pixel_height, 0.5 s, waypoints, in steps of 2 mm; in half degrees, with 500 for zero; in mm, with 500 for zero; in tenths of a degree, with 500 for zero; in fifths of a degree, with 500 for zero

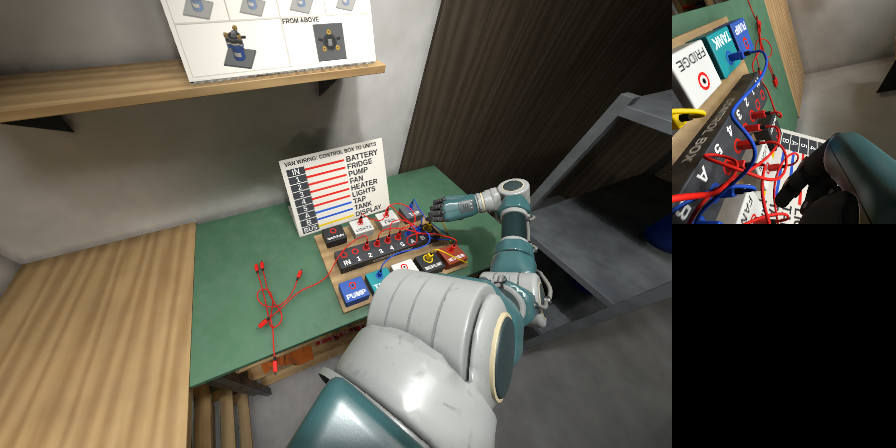R 323 559 507, -36 78 51, -91 -18 -37, 8, tips 15 31 125, 15 63 125, 7 44 72, -10 40 66, -21 39 59. Base. Head -54 49. Camera 1520, 0 76 65, 100 0 0

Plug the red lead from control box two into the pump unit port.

R411202516488497491499t499500500i499499500m500500502r500500500l500500500 B500500500
